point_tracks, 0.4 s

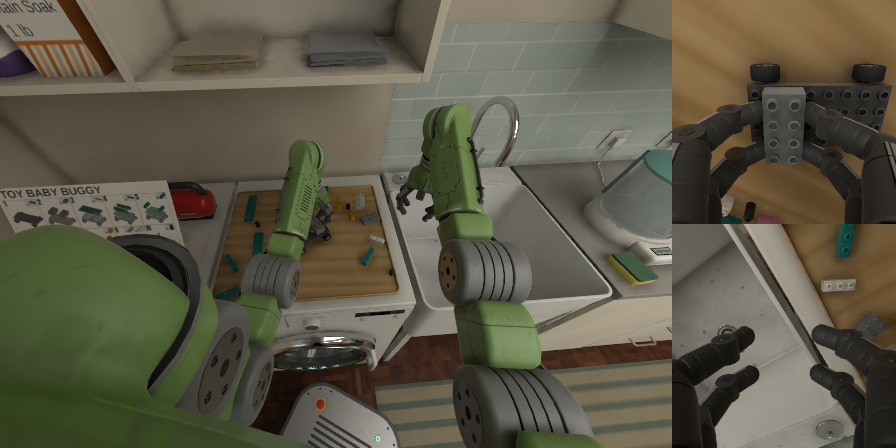R 229 -40 702, 0 64 77, -90 -33 28, 44, tips 18 -30 146, 18 30 146, -18 30 146, -18 -30 146. L -68 -4 804, 1 64 77, -84 43 -35, 25, tips 19 20 146, 18 -21 146, -18 -20 146, -18 21 145. Base. Camera 683, 0 -64 -77
0: (427.4, 175.7, 0.610)
1: (426.6, 212.4, 0.693)
2: (404.3, 205.3, 0.711)
3: (0.018, -0.030, 0.146)
4: (0.018, 0.030, 0.146)
5: (-0.018, 0.030, 0.146)
6: (-0.018, -0.030, 0.146)
10: (311.2, 195.0, 0.712)
11: (308.2, 224.7, 0.796)
12: (320.0, 218.8, 0.812)
13: (0.019, 0.020, 0.146)
14: (0.018, -0.021, 0.146)
15: (-0.018, -0.020, 0.146)
16: (-0.018, 0.021, 0.145)
base: (0.000, 0.000, 0.000)

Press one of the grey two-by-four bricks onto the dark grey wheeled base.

0: (427.3, 175.6, 0.610)
1: (426.6, 212.4, 0.694)
2: (404.2, 205.2, 0.711)
4: (0.018, 0.031, 0.146)
5: (-0.018, 0.031, 0.146)
6: (-0.018, -0.031, 0.146)
10: (311.3, 196.5, 0.716)
11: (310.3, 224.8, 0.804)
12: (318.2, 220.9, 0.814)
13: (0.018, -0.009, 0.132)
14: (0.018, 0.020, 0.122)
15: (-0.018, 0.020, 0.122)
16: (-0.018, -0.018, 0.124)
